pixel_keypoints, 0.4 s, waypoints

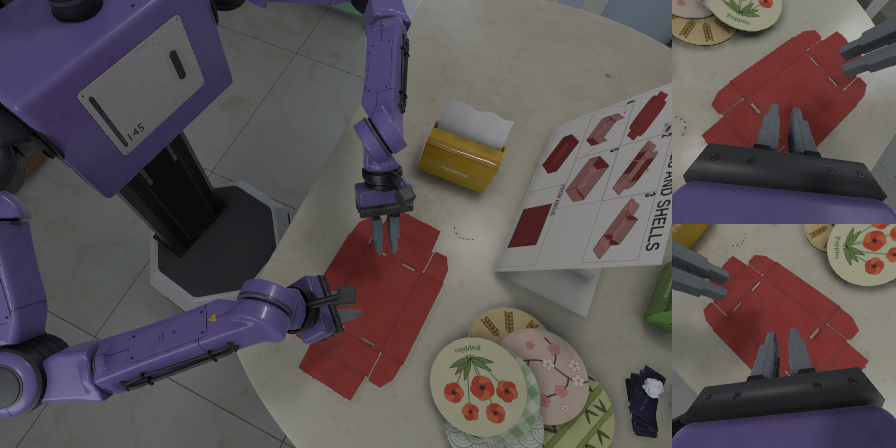R 23 146 730, 58 13 80, 33 86 -39, 18. L 94 39 780, 10 89 45, -99 15 -7, 18. Base. Camera 814, 1 -42 -91

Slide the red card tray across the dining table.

R481626596517616578521630588 L542476569540557565549556563 B500500500
